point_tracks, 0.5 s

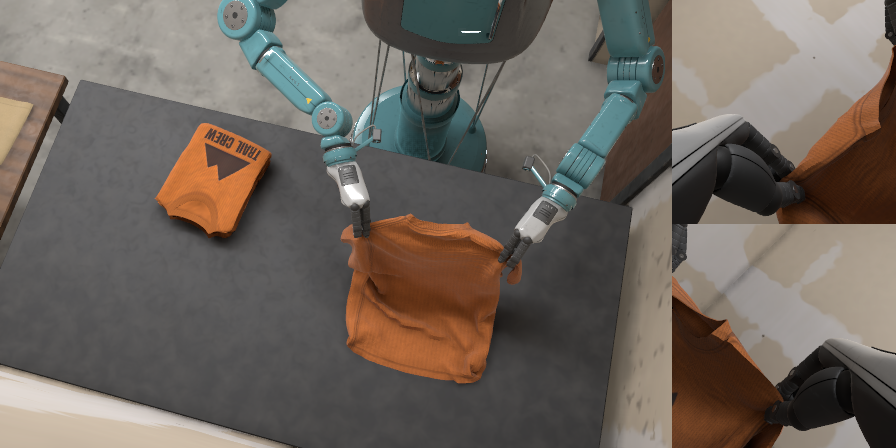R 51 12 1351, 14 82 55, 15 53 -83, 0, tips 16 40 126, 22 53 126, 4 48 125. L 332 67 1324, -35 73 59, 47 -41 78, 0, tips 16 -36 125, 22 -49 125, 4 -47 124. Base. Camera 1528, -2 -31 -95
0: (353.2, 176.8, 1.285)
1: (359.9, 226.2, 1.359)
2: (361.7, 231.6, 1.343)
3: (0.016, 0.040, 0.126)
4: (0.022, 0.053, 0.126)
5: (0.004, 0.048, 0.125)
10: (538.6, 211.8, 1.253)
11: (507.3, 255.1, 1.332)
12: (504.5, 259.7, 1.316)
13: (0.016, -0.036, 0.125)
14: (0.022, -0.049, 0.125)
15: (0.004, -0.047, 0.124)
base: (0.000, 0.000, 0.000)

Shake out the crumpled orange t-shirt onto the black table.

0: (355.6, 183.0, 1.281)
1: (362.1, 232.2, 1.356)
2: (364.0, 237.8, 1.339)
3: (0.020, 0.082, 0.102)
4: (0.018, 0.024, 0.111)
5: (0.005, 0.035, 0.117)
10: (541.5, 218.6, 1.249)
11: (510.0, 261.7, 1.328)
12: (507.2, 266.4, 1.312)
13: (0.021, -0.076, 0.104)
14: (0.017, -0.023, 0.111)
15: (0.005, -0.035, 0.117)
base: (-0.012, -0.007, 0.000)
